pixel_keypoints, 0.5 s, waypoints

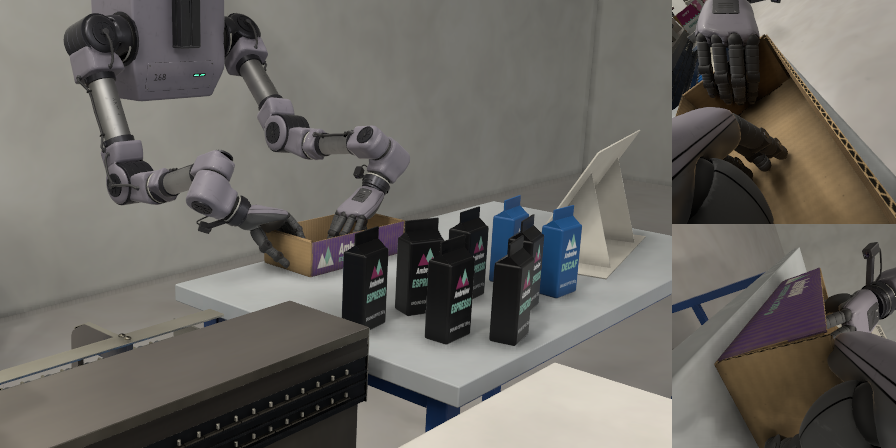R -101 76 1889, 52 85 -4, 63 -35 69, 3, tips 15 38 123, 21 56 124, 5 57 125, -12 59 122, -31 62 110. L 28 49 2033, -7 97 25, 67 -14 73, 96, tips 16 8 124, 26 -105 124, 5 -107 125, -16 -106 122, -40 -102 103. Base. Camera 1354, 3 -97 -24

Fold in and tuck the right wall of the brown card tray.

R419492503445567501454559504t500499500i500501500m500501500r500501500l500501500 L512466502525533504494549507t500500499i500500500m500508503r500500500l500500500 B500500500
